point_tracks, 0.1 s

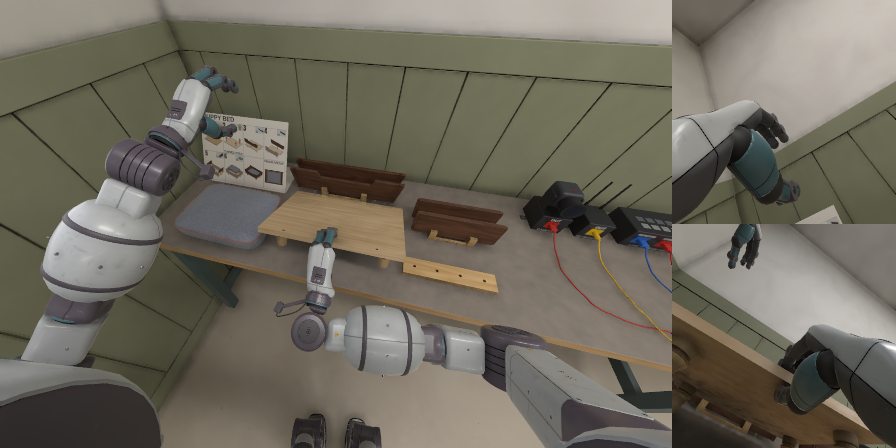R -19 46 665, 23 -46 86, 9 -87 -49, 11, tips 22 41 153, 34 72 154, 9 73 154. L -267 -288 560, 23 -39 89, -11 90 42, 69, tips 21 -13 153, 34 -103 154, 9 -103 154. Base. Head 5 50. Camera 1526, 0 -64 -76
0: (316.1, 263.1, 0.562)
1: (328.1, 242.7, 0.673)
2: (328.9, 233.9, 0.657)
3: (0.022, 0.041, 0.153)
4: (0.034, 0.072, 0.154)
5: (0.009, 0.073, 0.154)
10: (189.5, 103.2, 0.453)
11: (229.9, 126.9, 0.579)
12: (226.6, 87.0, 0.541)
13: (0.021, -0.013, 0.153)
14: (0.034, -0.103, 0.154)
15: (0.009, -0.103, 0.154)
base: (0.000, 0.000, 0.000)
head: (0.086, 0.872)

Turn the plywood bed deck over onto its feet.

0: (314.7, 284.0, 0.597)
1: (327.0, 254.2, 0.693)
2: (327.1, 249.7, 0.680)
3: (0.025, 0.077, 0.137)
4: (0.031, 0.054, 0.147)
5: (0.008, 0.055, 0.145)
10: (190.0, 103.5, 0.455)
11: (230.1, 127.0, 0.580)
12: (226.9, 87.3, 0.543)
13: (0.021, -0.014, 0.153)
14: (0.033, -0.103, 0.154)
head: (0.087, 0.872)
